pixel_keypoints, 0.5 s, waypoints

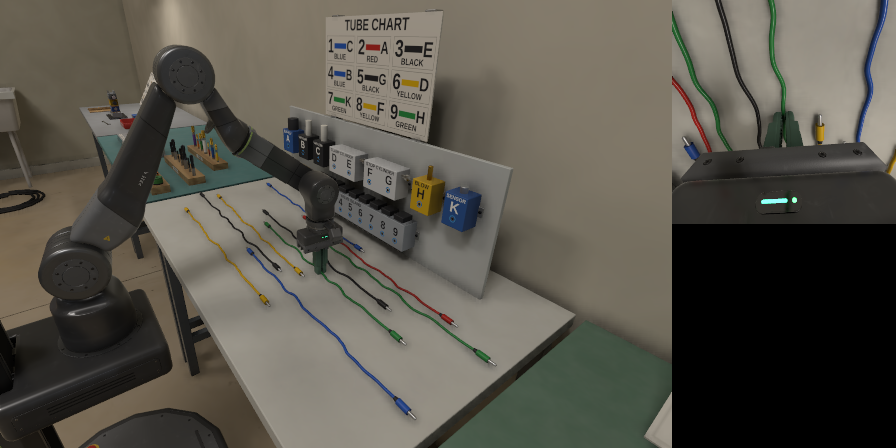R -42 118 985, -1 89 45, -85 23 -48, 5. Base. Camera 1422, 1 -89 -45

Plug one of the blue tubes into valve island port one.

R501522436504584438497587441 B500500500
